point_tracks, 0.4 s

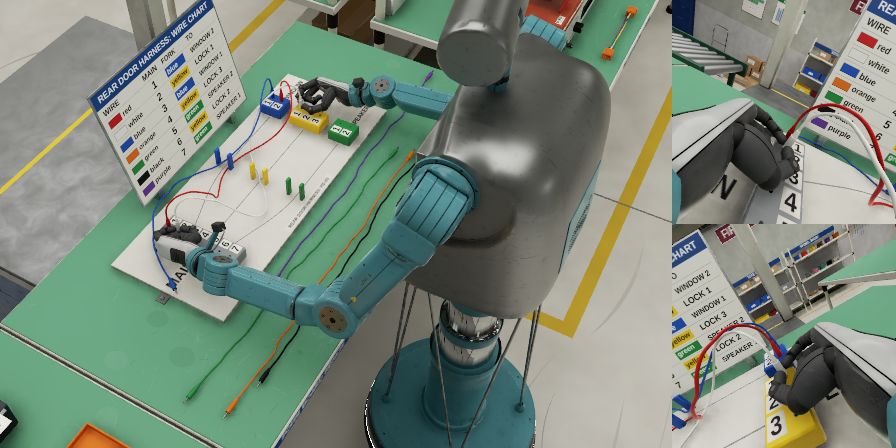R -93 -295 2067, -83 56 -1, -46 -68 57, 2, tips 19 34 107, 19 57 108, 6 45 63. L -348 9 1813, -6 -44 90, 100 -5 4, 1, tips 19 -35 106, 19 -57 108, 7 -45 63. Base. Camera 1443, -1 -64 -77
0: (337.6, 79.3, 2.068)
1: (299.8, 108.3, 2.061)
2: (296.1, 103.2, 2.073)
3: (0.019, 0.034, 0.107)
4: (0.019, 0.057, 0.108)
5: (0.006, 0.045, 0.063)
10: (170.8, 252.8, 1.705)
11: (182.3, 226.9, 1.813)
12: (172.6, 227.4, 1.812)
13: (0.019, -0.035, 0.106)
14: (0.019, -0.057, 0.108)
15: (0.007, -0.045, 0.063)
base: (0.000, 0.000, 0.000)

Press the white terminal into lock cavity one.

0: (336.5, 73.7, 2.054)
1: (298.9, 103.4, 2.045)
2: (294.3, 97.1, 2.060)
3: (0.019, 0.032, 0.107)
4: (0.019, 0.061, 0.108)
5: (0.006, 0.044, 0.068)
10: (170.1, 249.5, 1.698)
11: (182.3, 220.4, 1.802)
12: (170.4, 221.0, 1.801)
13: (0.019, -0.032, 0.107)
14: (0.019, -0.061, 0.108)
15: (0.007, -0.044, 0.066)
